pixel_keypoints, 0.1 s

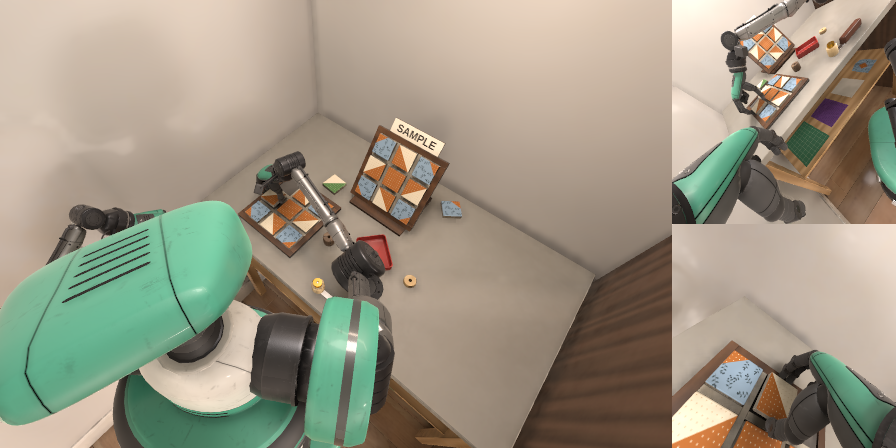R -203 -96 1071, 3 56 83, -75 -54 38, 55, tips 15 10 124, 23 81 125, 7 81 126, -10 43 57, -22 41 52. L -450 55 925, 2 53 85, -87 42 -25, 74, tips 15 -2 124, 24 -91 126, 7 -92 126, -10 -40 66, -21 -39 59. Base. Camera 890, -1 -53 -85

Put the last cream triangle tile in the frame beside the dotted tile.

R429417505443463507430448502t500507500i500496500m500496499r500500501l500500501 L317493500319540499355516501t500500500m500500500r500500500l500500500 B500500500
